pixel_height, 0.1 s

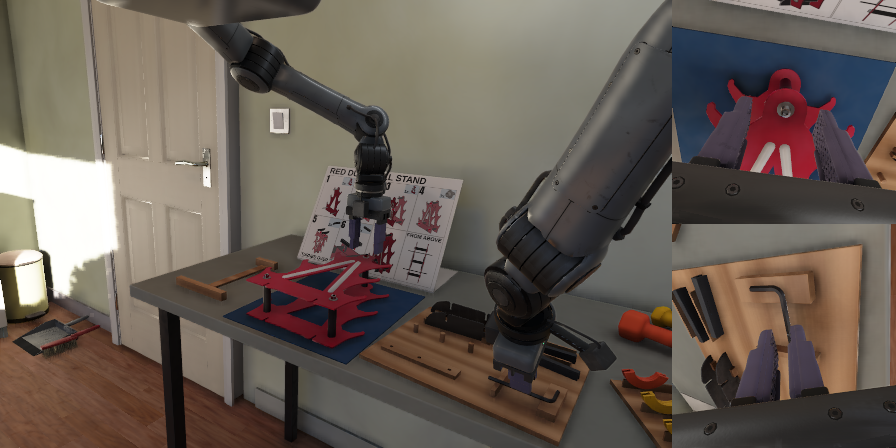R 285 351 552, 29 86 41, -54 50 -68, 14. L 84 290 990, 0 100 0, 82 0 -57, 56. Base. Camera 400, 1 24 97, 100 -4 0

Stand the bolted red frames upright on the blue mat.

R523353085498500500500 L366252090500500500500
